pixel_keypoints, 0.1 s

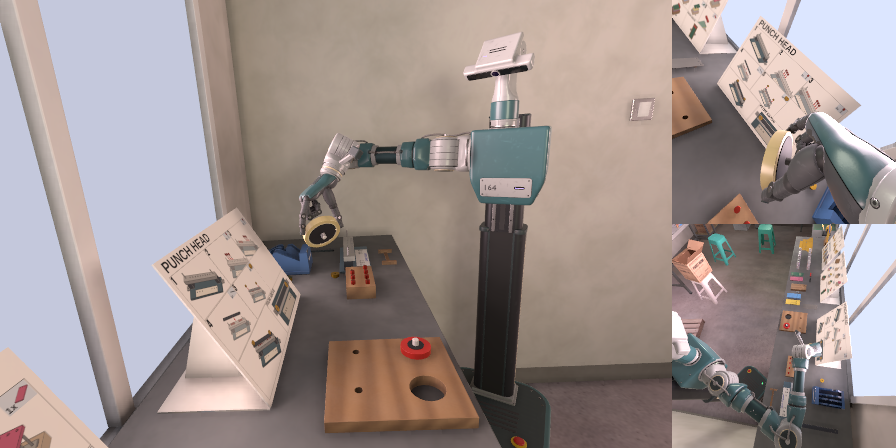R -39 7 882, 15 99 7, -90 16 -41, 63, tips 15 -7 124, 15 97 125, 6 45 63, -10 43 56, -22 42 51. Base. Camera 432, -6 -97 -25

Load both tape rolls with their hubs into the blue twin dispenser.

R465432568484493543460498559t500523503i501475501m500500500r500500500l500500500 B500500500
